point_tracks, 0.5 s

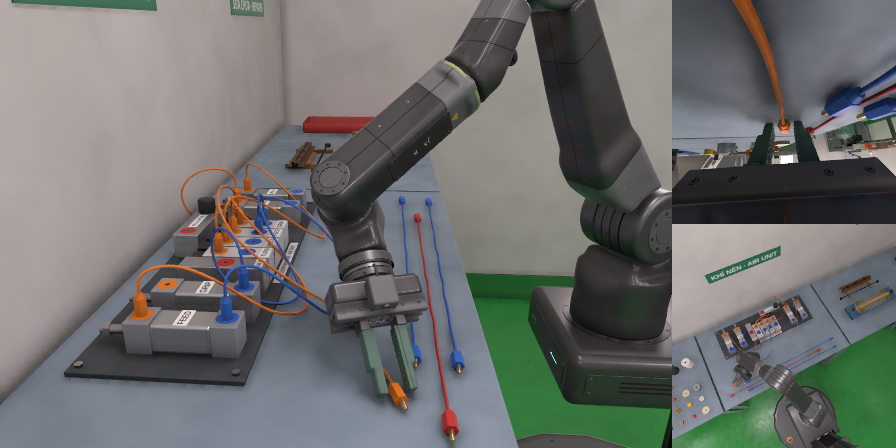R 66 178 611, 20 86 -47, 97 -9 24, 24. Base. Camera 1194, -1 -94 -34
0: (369.4, 284.3, 0.668)
1: (375.2, 385.0, 0.606)
2: (412.3, 378.6, 0.616)
base: (0.000, 0.000, 0.000)

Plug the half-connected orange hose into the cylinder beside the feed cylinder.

0: (369.1, 284.2, 0.668)
1: (385.1, 383.2, 0.609)
2: (402.1, 380.2, 0.614)
